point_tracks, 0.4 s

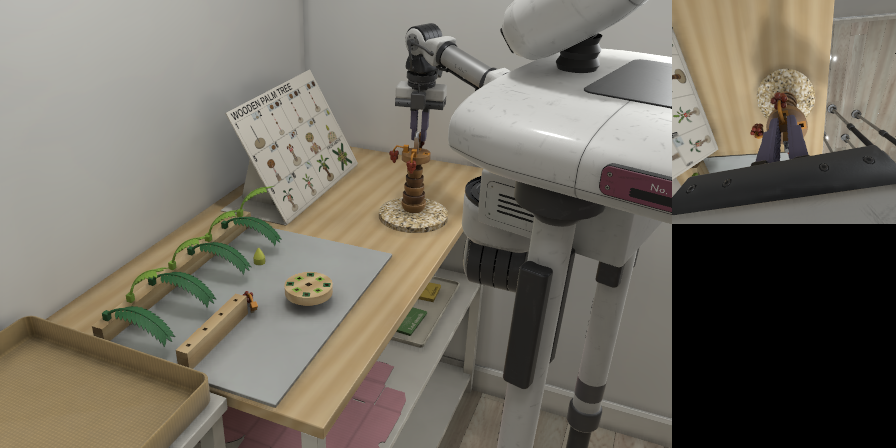R 196 -211 1628, 1 88 47, 96 13 -26, 11. Base. Camera 774, -1 -89 -46
0: (420.5, 84.5, 1.571)
1: (411.5, 133.4, 1.632)
2: (424.4, 134.6, 1.624)
base: (0.000, 0.000, 0.000)

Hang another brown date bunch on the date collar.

0: (420.6, 89.6, 1.577)
1: (413.8, 138.4, 1.636)
2: (422.2, 139.3, 1.631)
